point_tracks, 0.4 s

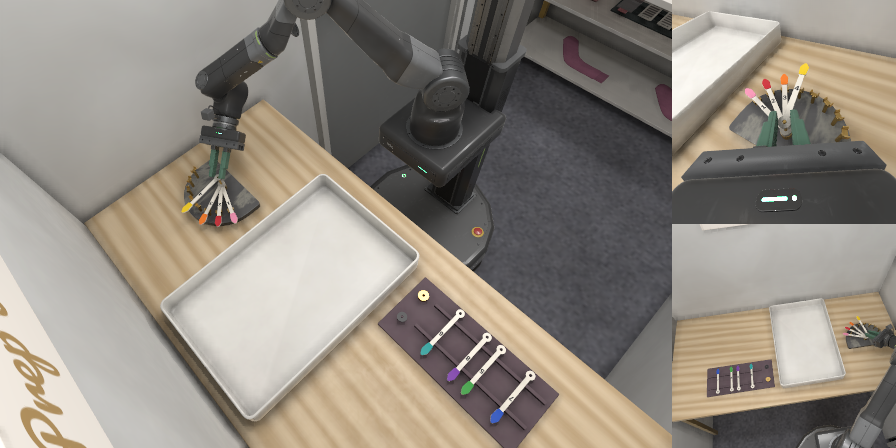R -323 -137 1202, -18 98 9, -96 -20 19, 18. Base. Camera 1864, -7 -49 -87
0: (223.2, 128.6, 1.191)
1: (222.6, 173.9, 1.199)
2: (210.0, 171.5, 1.206)
base: (0.000, 0.000, 0.000)

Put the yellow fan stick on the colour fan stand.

0: (224.4, 131.1, 1.200)
1: (220.8, 175.4, 1.209)
2: (214.1, 174.2, 1.213)
